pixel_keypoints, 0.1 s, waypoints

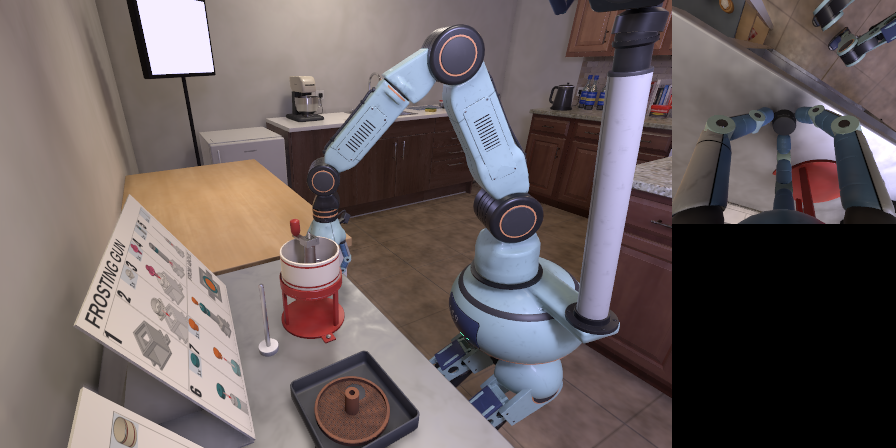R -22 121 894, 2 91 42, 46 37 -81, 31, tips 0 -22 147, 20 12 147, -21 12 147. Base. Camera 498, -2 -91 -42

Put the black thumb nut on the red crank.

R489506500487563496494576504t500505500i496497500m504498500 B499500500
